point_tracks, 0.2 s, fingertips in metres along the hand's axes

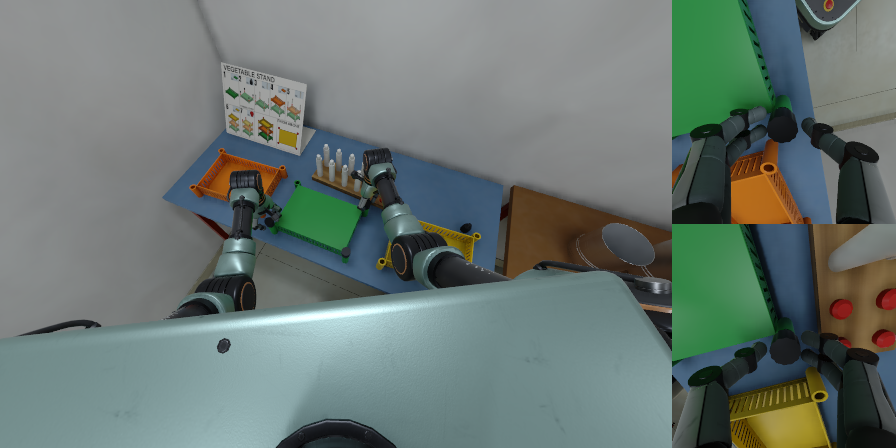R 120 -79 867, 0 45 89, 58 -72 37, 37, tips 0 -28 145, 12 27 146, -12 27 147. L -249 -8 831, 0 46 89, -65 67 -35, 38, tips 0 28 146, 12 -27 147, -12 -27 147. Base. Camera 827, 0 -45 -89
0: (370.4, 183.6, 0.760)
1: (362.0, 207.6, 0.857)
2: (369.9, 197.4, 0.878)
3 thumb: (0.000, -0.028, 0.145)
4 index: (0.012, 0.027, 0.146)
5 middle: (-0.012, 0.027, 0.147)
10: (258.2, 203.7, 0.725)
11: (262.0, 226.3, 0.821)
12: (273.8, 215.8, 0.842)
13 thumb: (0.000, 0.028, 0.146)
14 index: (0.012, -0.027, 0.147)
15 middle: (-0.012, -0.027, 0.147)
base: (0.000, 0.000, 0.000)

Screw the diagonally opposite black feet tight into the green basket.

0: (370.5, 183.6, 0.761)
1: (365.6, 208.8, 0.855)
2: (366.9, 196.3, 0.880)
3 thumb: (0.000, -0.027, 0.145)
10: (258.3, 204.2, 0.724)
11: (265.3, 228.1, 0.818)
12: (271.0, 214.5, 0.844)
13 thumb: (0.000, 0.029, 0.146)
14 index: (0.012, -0.028, 0.147)
